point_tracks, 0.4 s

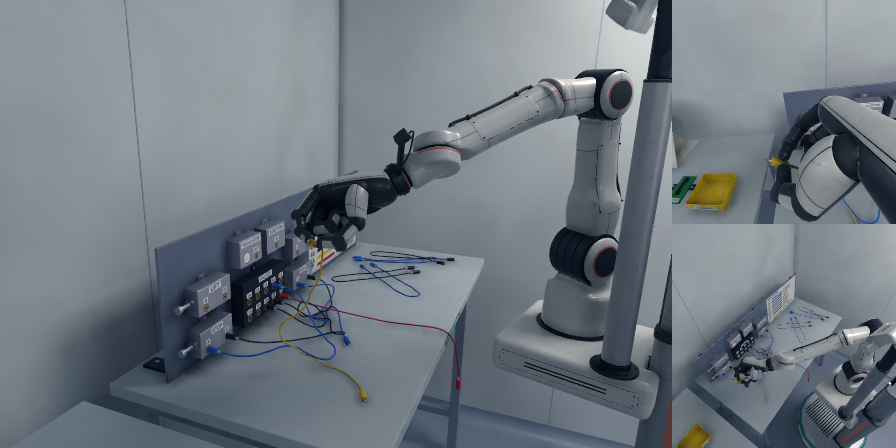R -42 42 931, -44 82 -35, -82 -21 53, 0, tips 23 52 155, 29 77 157, 10 64 88, -14 61 79, -31 59 72. Base. Camera 1471, 1 -97 -26
0: (340.8, 193.0, 0.973)
1: (316.1, 247.5, 0.925)
2: (307.3, 244.9, 0.936)
3: (0.023, 0.052, 0.155)
4: (0.029, 0.077, 0.157)
5: (0.010, 0.064, 0.088)
6: (-0.014, 0.061, 0.079)
7: (-0.031, 0.059, 0.072)
base: (0.000, 0.000, 0.000)

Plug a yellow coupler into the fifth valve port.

0: (352.7, 141.7, 0.995)
1: (321.1, 189.1, 0.951)
2: (314.2, 187.7, 0.965)
3: (0.027, 0.071, 0.145)
4: (0.029, 0.059, 0.146)
5: (0.009, 0.064, 0.088)
6: (-0.015, 0.061, 0.079)
